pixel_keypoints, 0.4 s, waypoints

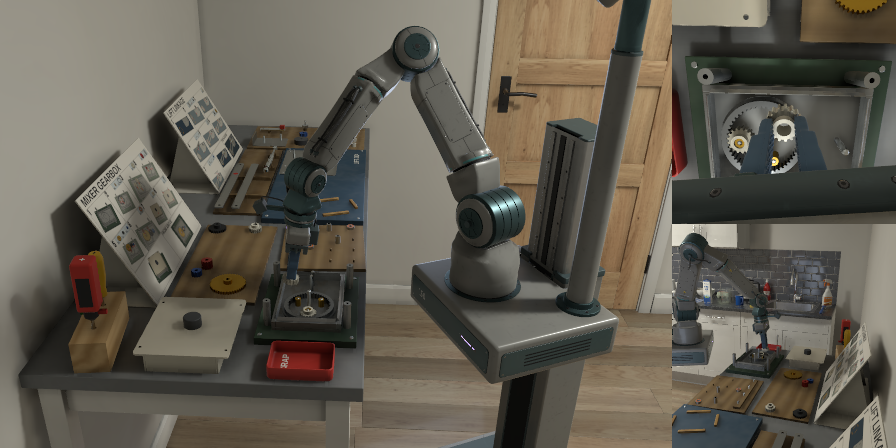R -98 103 1474, -16 89 43, -6 -44 90, 19. Base. Camera 842, 1 -90 -44

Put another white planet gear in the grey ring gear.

R492502492483577497482570486
